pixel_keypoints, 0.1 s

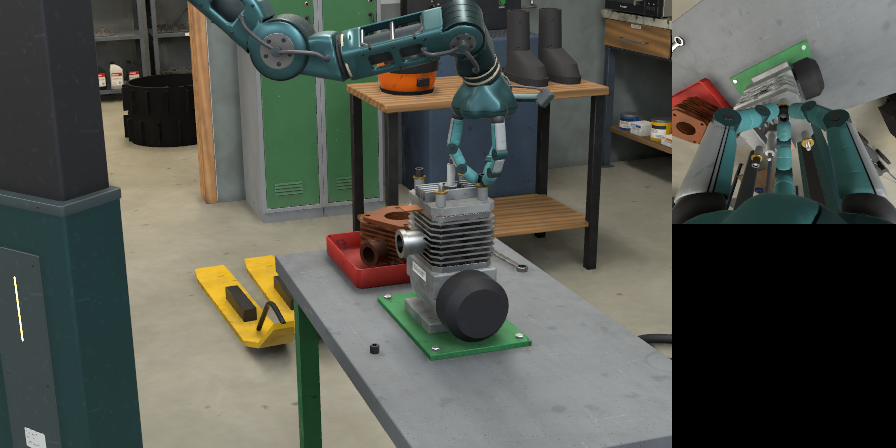R 229 -78 1586, 2 96 29, -62 24 -75, 14, tips 0 -16 151, 13 8 152, -13 8 152. Base. Camera 664, -3 -95 -30

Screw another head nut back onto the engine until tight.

R646309499646420500644426499t500500501i499499499m501499499 B500500500
